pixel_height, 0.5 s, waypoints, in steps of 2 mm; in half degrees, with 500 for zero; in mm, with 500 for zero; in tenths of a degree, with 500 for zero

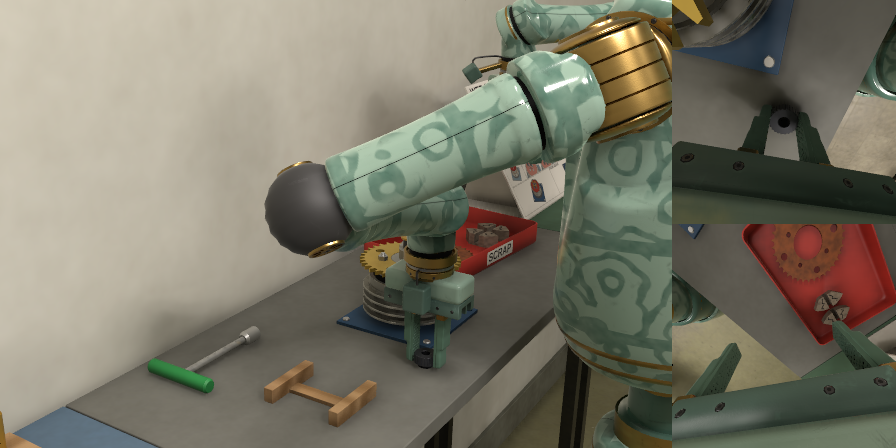R 305 350 1451, 0 100 0, -44 0 90, 110. L 125 543 1063, 0 100 1, 83 0 -55, 30. Base. Camera 1402, 0 32 95, 100 0 0

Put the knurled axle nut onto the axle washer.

R512148526 L422282472500416500494 B500500500
